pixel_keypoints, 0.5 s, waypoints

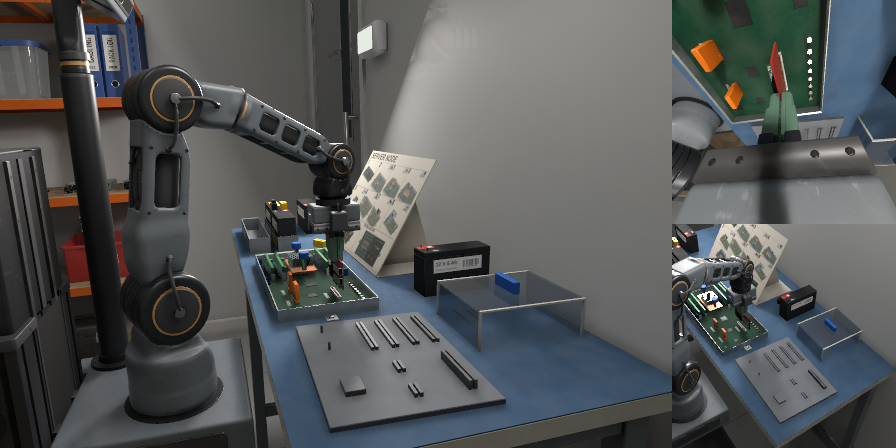R -2 61 986, 4 98 20, 97 -9 25, 1. Base. Camera 362, -3 -98 -21

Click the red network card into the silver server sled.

R496462504494549506501548505 B500500500
